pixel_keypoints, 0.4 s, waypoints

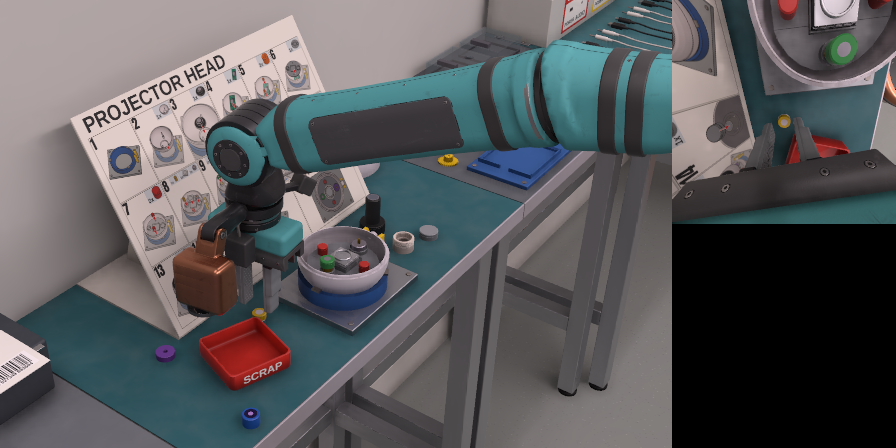R -99 93 1262, -1 84 55, 87 28 -41, 28. Camera 803, 1 -84 -55

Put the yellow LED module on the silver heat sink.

R420507508
